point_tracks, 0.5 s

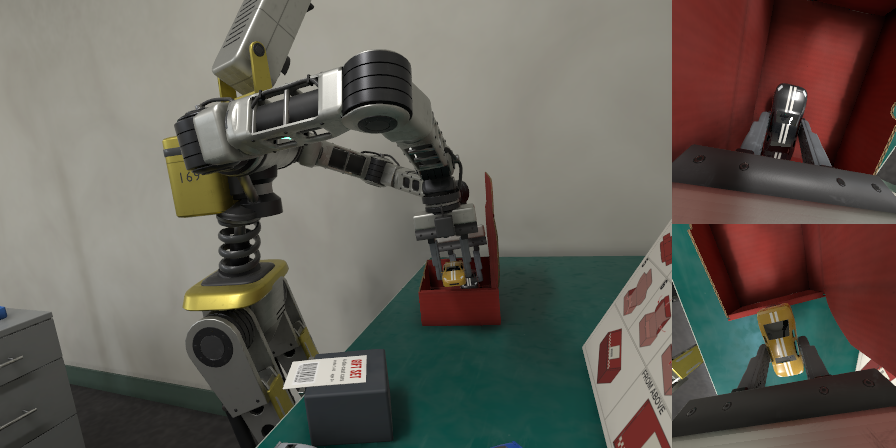R 224 90 817, 20 97 14, 94 -15 -30, 41. L 319 130 1032, 17 98 -7, -94 18 30, 41. Base. Camera 379, -13 -98 -16
0: (442.1, 208.9, 0.800)
1: (436.5, 272.2, 0.826)
2: (469.1, 268.4, 0.808)
10: (458.4, 227.8, 1.040)
11: (454.9, 278.8, 1.041)
12: (480.9, 275.2, 1.023)
base: (0.000, 0.000, 0.000)

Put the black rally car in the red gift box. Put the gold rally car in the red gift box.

0: (441.9, 208.7, 0.801)
1: (438.9, 271.8, 0.825)
2: (466.3, 268.6, 0.810)
10: (462.0, 235.8, 1.045)
11: (459.0, 286.1, 1.045)
12: (480.9, 283.8, 1.030)
